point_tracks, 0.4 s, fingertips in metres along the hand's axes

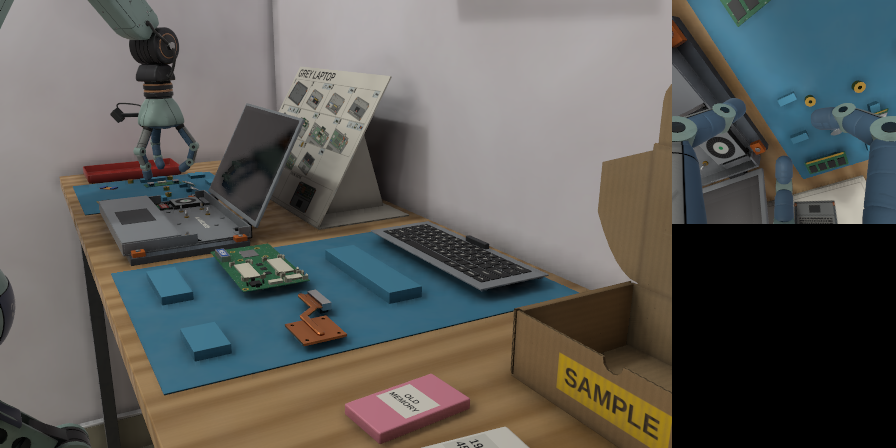R -361 -116 1403, 2 96 27, 51 -24 83, 64, tips 0 -49 147, 31 18 138, -31 18 139. Base. Camera 345, -2 -96 -28
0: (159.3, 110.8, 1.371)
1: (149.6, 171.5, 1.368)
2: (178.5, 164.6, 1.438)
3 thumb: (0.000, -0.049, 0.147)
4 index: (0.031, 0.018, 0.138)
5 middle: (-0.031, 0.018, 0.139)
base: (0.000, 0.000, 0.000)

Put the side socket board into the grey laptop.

0: (157.1, 108.8, 1.408)
1: (153.5, 167.4, 1.410)
2: (170.5, 161.7, 1.471)
3 thumb: (0.000, -0.030, 0.135)
4 index: (0.027, 0.016, 0.134)
5 middle: (-0.028, 0.015, 0.134)
